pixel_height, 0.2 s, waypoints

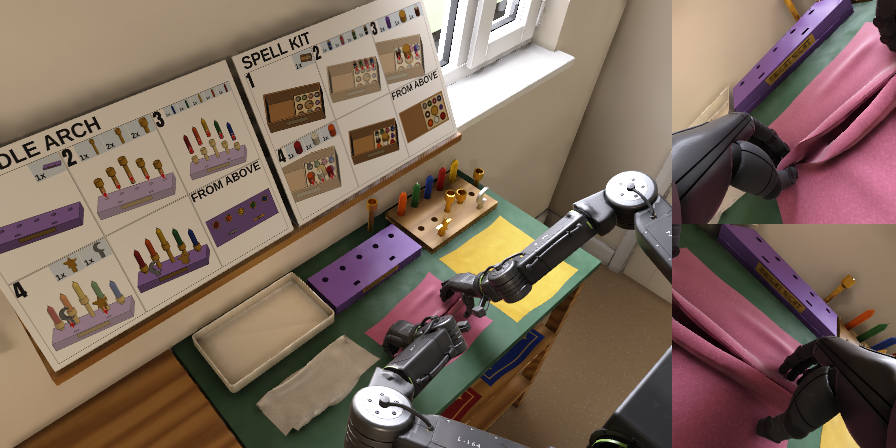R 285 1079 774, -1 100 0, -65 -1 76, 52, tips 13 7 105, 18 72 105, 4 72 105, -11 72 103, -23 74 92. L 152 1080 657, -1 100 1, 65 1 -76, 3, tips 14 -34 102, 18 -50 104, 3 -51 104, -11 -47 102, -24 -49 92. Base. Camera 1091, 0 72 70, 100 0 0

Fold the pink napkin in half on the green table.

R455305009499500499498t501501499i499501500m500500500r500500500l501499500 L403349008499500500506t500505502i500499501m500501500r500503500l501503500 B500499500
